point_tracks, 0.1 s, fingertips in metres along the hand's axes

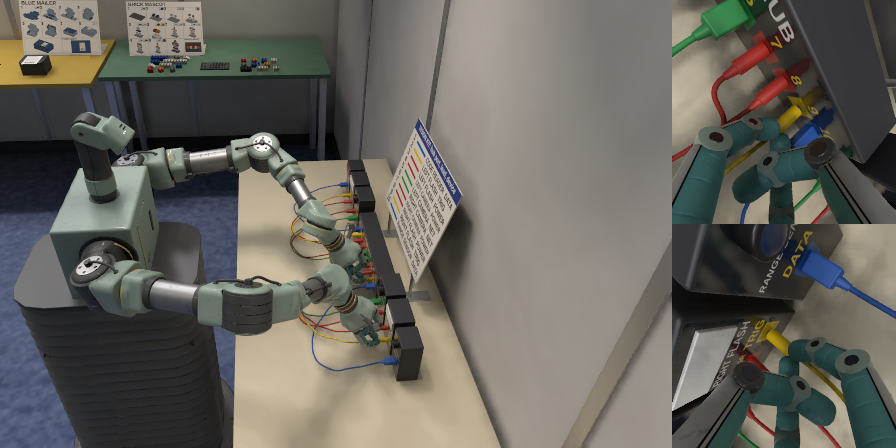R 108 290 1400, 52 64 56, -84 48 24, 19, tips 0 29 103, 8 8 146, -7 9 145. L 79 151 1582, 52 64 57, 85 -48 -23, 18, tips 0 -28 101, 7 -9 145, -9 -9 146. Base. Camera 1127, 4 -80 -60
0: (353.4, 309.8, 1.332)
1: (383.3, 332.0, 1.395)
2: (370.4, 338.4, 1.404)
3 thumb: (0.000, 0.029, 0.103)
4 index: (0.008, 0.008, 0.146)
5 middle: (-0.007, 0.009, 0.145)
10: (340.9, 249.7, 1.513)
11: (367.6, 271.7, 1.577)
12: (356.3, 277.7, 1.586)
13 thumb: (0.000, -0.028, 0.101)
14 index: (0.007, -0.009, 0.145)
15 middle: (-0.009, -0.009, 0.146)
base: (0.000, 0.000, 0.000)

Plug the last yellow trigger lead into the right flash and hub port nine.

0: (357.9, 309.4, 1.333)
1: (385.5, 332.6, 1.397)
2: (377.7, 336.6, 1.403)
3 thumb: (0.000, 0.028, 0.102)
4 index: (-0.003, -0.002, 0.139)
5 middle: (0.003, 0.000, 0.139)
10: (344.6, 249.3, 1.517)
11: (369.3, 272.0, 1.582)
12: (362.5, 275.8, 1.588)
13 thumb: (0.000, -0.028, 0.102)
14 index: (-0.005, 0.001, 0.137)
15 middle: (0.003, 0.000, 0.138)
